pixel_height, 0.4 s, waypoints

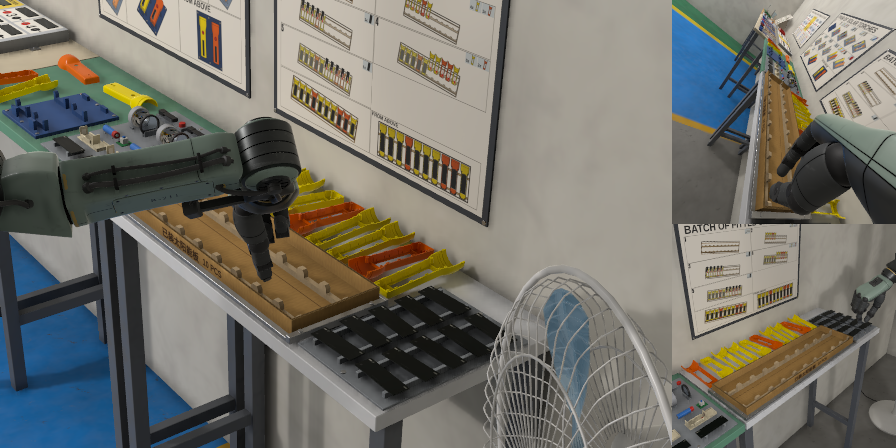R -82 745 1322, 14 98 11, -22 -8 97, 3, tips 20 40 149, 21 72 150, 8 53 89, -13 48 80. Base. Camera 870, 1 46 89, 100 -2 0

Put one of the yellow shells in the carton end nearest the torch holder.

R261260126500500500499t500500500i500500500m500499500r500500500 B500500600
